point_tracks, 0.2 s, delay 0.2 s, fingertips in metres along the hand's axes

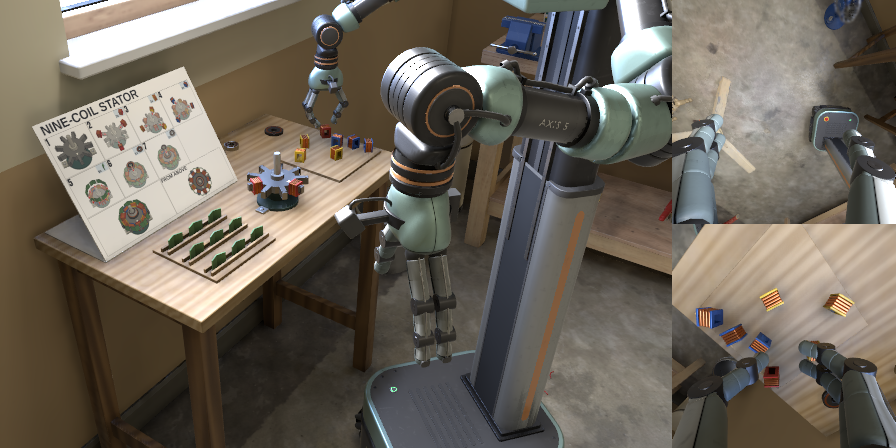R -29 -277 1784, -3 84 55, -95 15 -28, 32, tips 0 -25 145, 12 24 147, -12 24 146. L 75 84 718, -3 84 55, -29 -53 80, 126, tips 0 75 145, 12 -74 147, -12 -74 147. Base. Camera 835, 4 -84 -54
0: (325.0, 75.2, 1.718)
1: (333.4, 117.5, 1.791)
2: (314.6, 119.6, 1.776)
3 thumb: (0.000, -0.025, 0.145)
4 index: (0.012, 0.024, 0.147)
5 middle: (-0.012, 0.024, 0.146)
10: (416.6, 206.0, 0.653)
11: (381.9, 262.0, 0.776)
12: (432.9, 348.1, 0.660)
13 thumb: (0.000, 0.075, 0.145)
14 index: (0.012, -0.074, 0.147)
15 middle: (-0.012, -0.074, 0.147)
base: (0.000, 0.000, 0.000)

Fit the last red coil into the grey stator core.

0: (325.5, 71.9, 1.799)
1: (334.0, 113.6, 1.866)
2: (315.2, 113.4, 1.863)
3 thumb: (0.000, -0.025, 0.146)
5 middle: (-0.012, 0.023, 0.147)
10: (416.2, 206.3, 0.653)
11: (381.6, 262.3, 0.776)
12: (432.5, 348.3, 0.660)
